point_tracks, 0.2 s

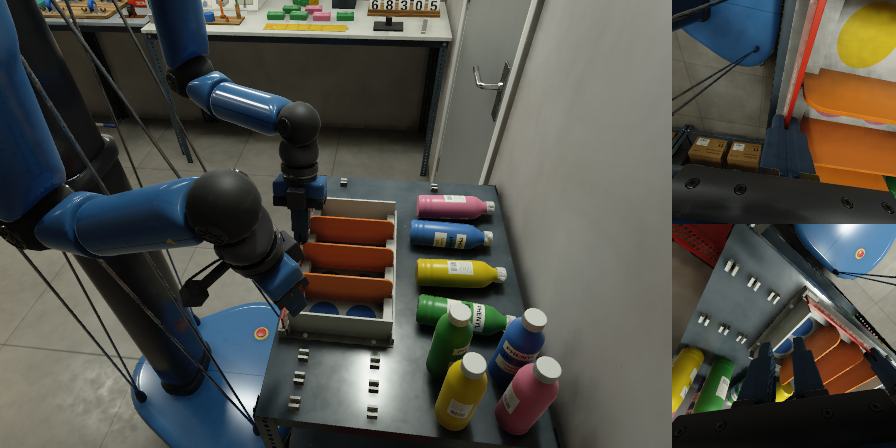R -66 108 597, 21 57 80, -67 -51 54, 22. L -69 24 822, -2 89 45, 99 7 -10, 3. Base. Camera 1517, -2 -71 -70
0: (259.7, 256.1, 0.502)
1: (298.1, 306.9, 0.586)
2: (280.5, 289.3, 0.608)
10: (299.1, 178.5, 0.767)
11: (306.0, 235.6, 0.821)
12: (294.6, 234.8, 0.823)
base: (0.000, 0.000, 0.000)

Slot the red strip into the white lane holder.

0: (259.8, 256.0, 0.501)
1: (298.2, 306.8, 0.586)
2: (280.7, 289.3, 0.608)
10: (300.0, 180.3, 0.772)
11: (305.5, 237.3, 0.824)
12: (295.7, 236.5, 0.826)
